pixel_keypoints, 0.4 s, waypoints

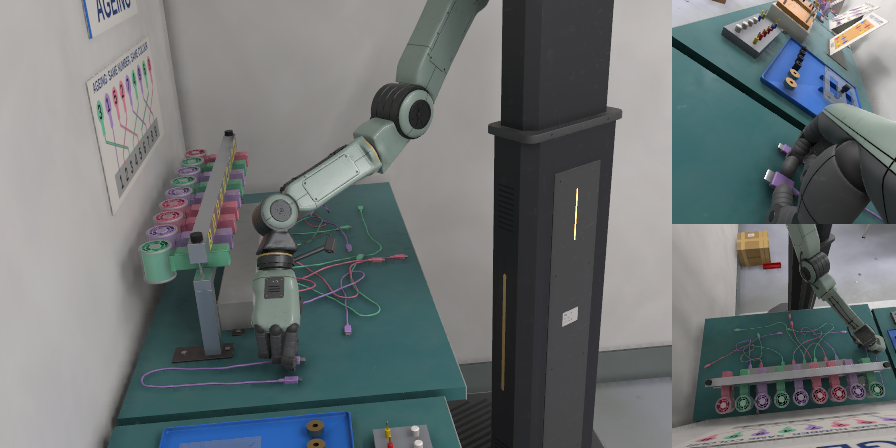R -79 243 1286, 7 92 38, -4 39 -92, 3, tips 22 39 128, 24 70 130, 8 52 85, -13 49 76. Base. Camera 713, -7 -92 -38

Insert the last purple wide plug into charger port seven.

R447605497454692495454700499t501507498i501495498m500500495r500501495 B501500500
